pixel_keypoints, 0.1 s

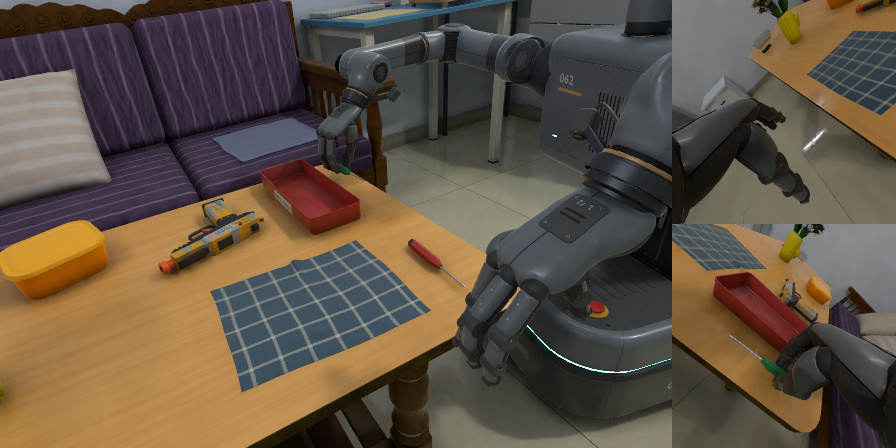R 10 -137 980, 6 88 47, -83 31 -47, 12, tips 16 33 123, 25 61 124, 6 60 125, -13 40 60. L 176 93 392, 11 86 50, 95 -24 20, 96, tips 17 13 122, 29 -106 123, 6 -107 125, -18 -107 121. Base. Camera 862, -11 -86 -50

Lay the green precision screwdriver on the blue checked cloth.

R498317476505396476498399481t501511497i500494498m500493497r500500498 Lt500499500i500500500m500500500 B500500500
